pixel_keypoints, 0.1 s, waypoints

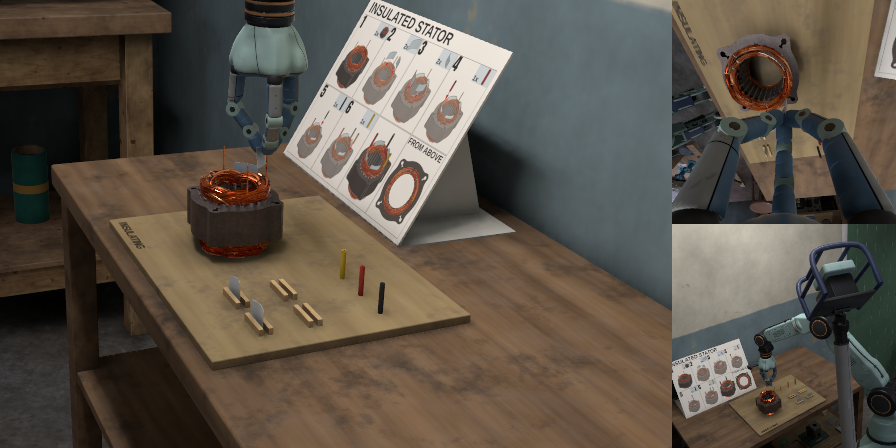R -87 -103 1293, -5 93 37, 97 14 -21, 0, tips 0 -9 147, 6 3 146, -6 4 146. Base. Camera 1349, 5 -93 -37

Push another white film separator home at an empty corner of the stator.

R432251505422389506437393505t500506497i493495495m507496496 B499500500
